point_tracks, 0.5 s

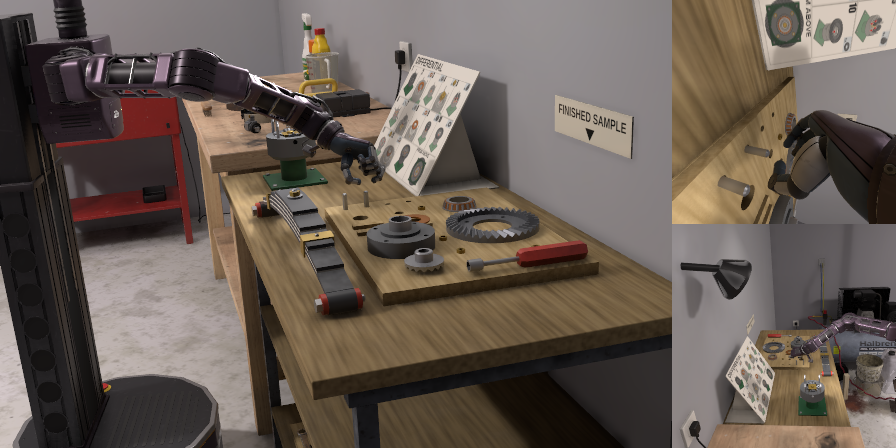R 64 -82 1686, 21 89 -40, 97 -14 20, 11, tips 14 23 90, 15 57 92, 5 36 62, -8 34 55, -17 33 50. Base. Camera 514, -7 -95 -31
0: (353.1, 133.7, 1.733)
1: (358.8, 184.3, 1.683)
2: (373.3, 182.3, 1.689)
3: (0.014, 0.023, 0.090)
4: (0.015, 0.057, 0.092)
5: (0.005, 0.036, 0.062)
6: (-0.008, 0.034, 0.055)
7: (-0.017, 0.033, 0.050)
base: (0.000, 0.000, 0.000)

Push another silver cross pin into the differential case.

0: (353.1, 149.9, 1.745)
1: (358.8, 200.6, 1.694)
2: (373.2, 198.5, 1.700)
4: (0.014, 0.056, 0.091)
5: (0.006, 0.036, 0.062)
